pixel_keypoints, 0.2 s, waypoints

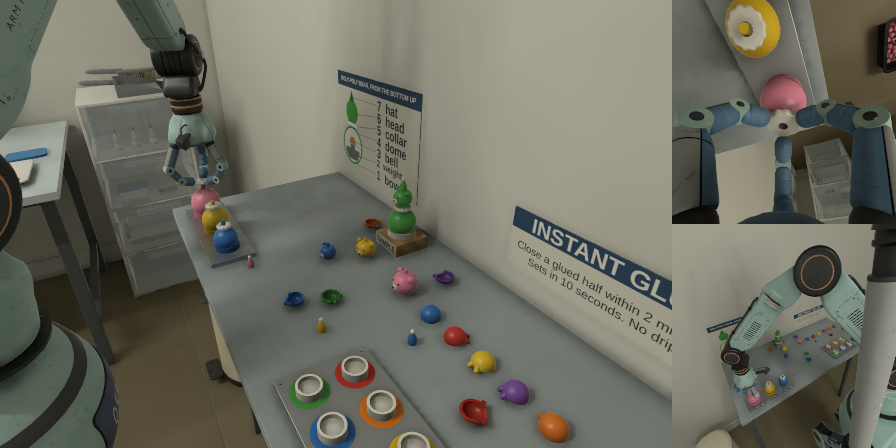R -281 -87 935, 4 88 47, -92 -15 37, 29, tips 0 -23 132, 19 10 131, -20 11 132. Base. Camera 1239, -4 -88 -47

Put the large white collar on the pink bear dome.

R355356502372441505360439499t500503498i495497498m504497498
